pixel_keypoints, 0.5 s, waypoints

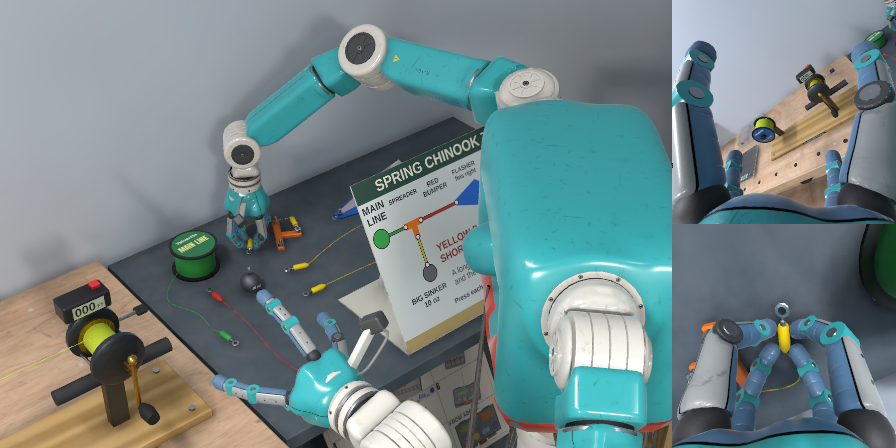R -164 31 2139, 2 82 58, -65 -42 63, 20, tips 0 -18 123, 15 0 123, 0 16 123, -14 0 123. L -68 141 1246, -64 -37 68, 76 -42 49, 126, tips 0 73 123, 73 0 123, 0 -73 123, -73 0 123. Base. Camera 1258, -3 -82 -57

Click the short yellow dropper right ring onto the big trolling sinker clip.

R409447499422533498407516501t500498500i505500501m500506501r495500501 L508763500 B500500500
